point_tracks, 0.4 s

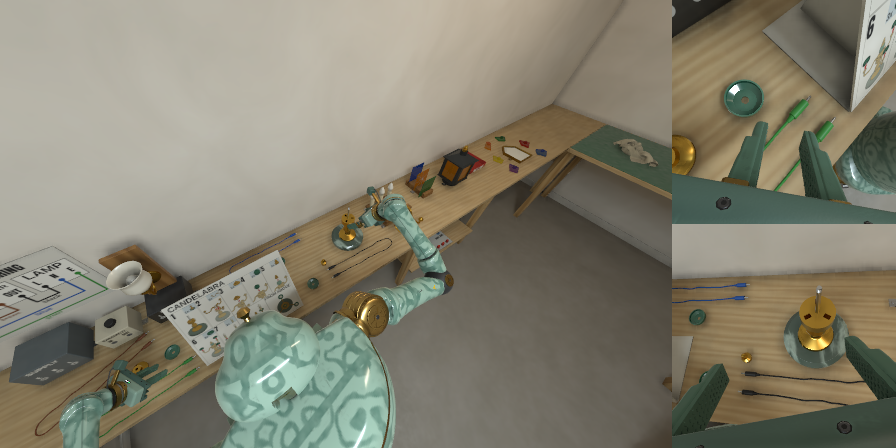R 98 -24 969, -47 15 87, 68 -57 46, 110. L -616 510 819, 23 8 97, 92 31 -24, 31. Base. Camera 1048, -1 -62 -78
0: (377.0, 211.7, 0.864)
1: (348.5, 226.4, 0.939)
2: (368.5, 208.6, 0.999)
10: (119.0, 391.0, 0.703)
11: (163.1, 373.4, 0.813)
12: (152.2, 366.7, 0.825)
base: (0.000, 0.000, 0.000)

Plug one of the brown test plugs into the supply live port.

0: (376.2, 211.6, 0.864)
1: (347.8, 226.4, 0.939)
2: (367.9, 208.5, 0.998)
10: (118.6, 391.1, 0.704)
11: (162.7, 373.5, 0.814)
12: (151.8, 366.8, 0.826)
base: (0.053, 0.100, -0.098)
